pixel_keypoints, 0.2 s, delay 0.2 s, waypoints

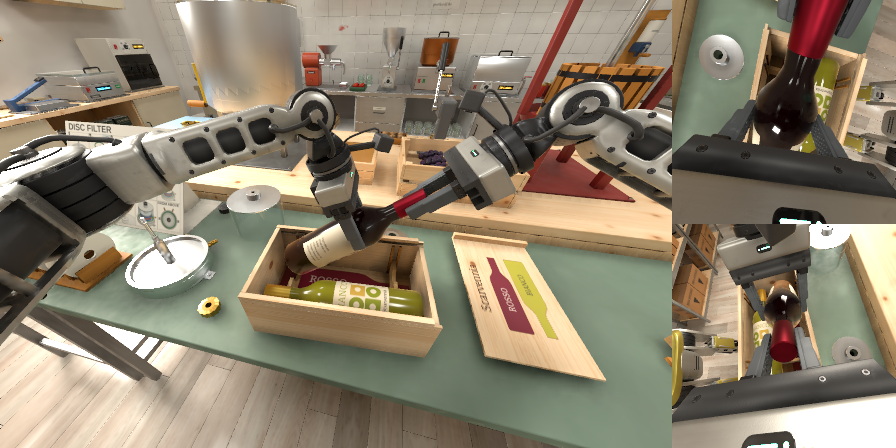R 128 -33 370, -73 46 50, 14 -62 77, 30. L 43 7 418, 38 75 54, -14 62 -77, 74. Base. Camera 451, 0 -78 -63

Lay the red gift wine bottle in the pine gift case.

R646418527573487564572477500 L492416494516523505520481486 B500500500
